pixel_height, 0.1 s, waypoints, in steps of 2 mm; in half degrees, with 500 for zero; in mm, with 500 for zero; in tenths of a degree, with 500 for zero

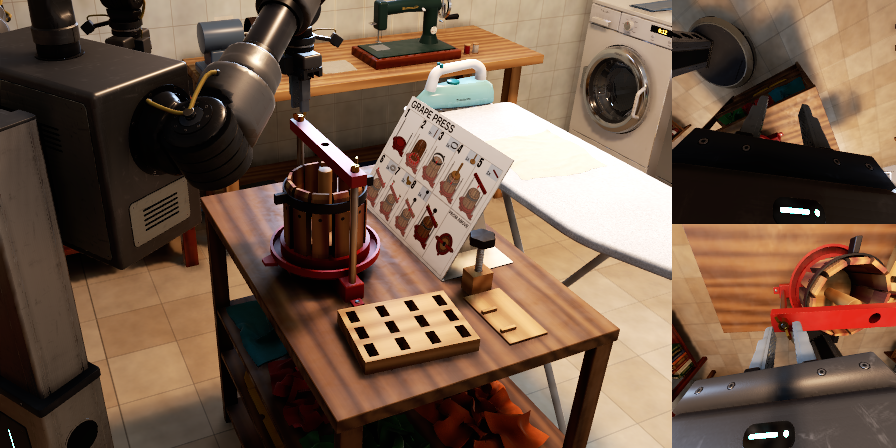R -73 548 1477, 1 100 0, 57 -1 -82, 25. L -446 534 1536, 0 100 0, 28 0 96, 44. Base. Camera 1681, 0 50 87, 100 -1 0

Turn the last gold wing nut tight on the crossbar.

R299110558500496500500 L134086574500501500500
